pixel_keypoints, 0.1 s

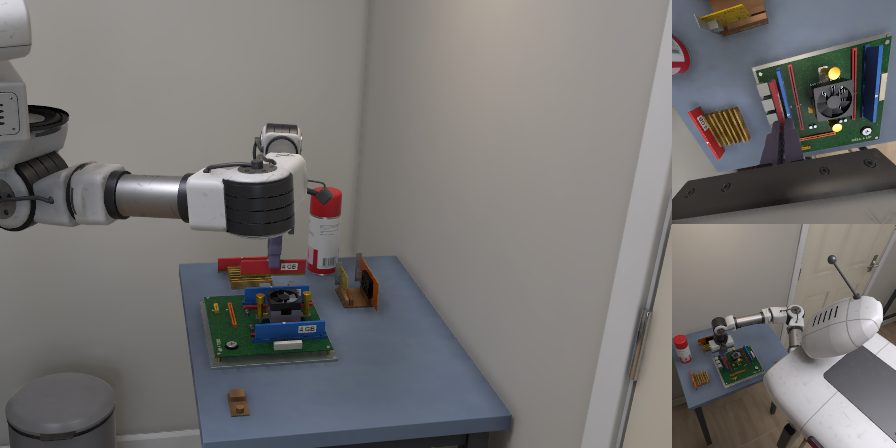R -114 66 1527, -8 93 36, 22 37 -90, 4. Base. Camera 725, 6 -93 -36

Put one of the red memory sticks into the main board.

R447478490441566488443573491 B500500500
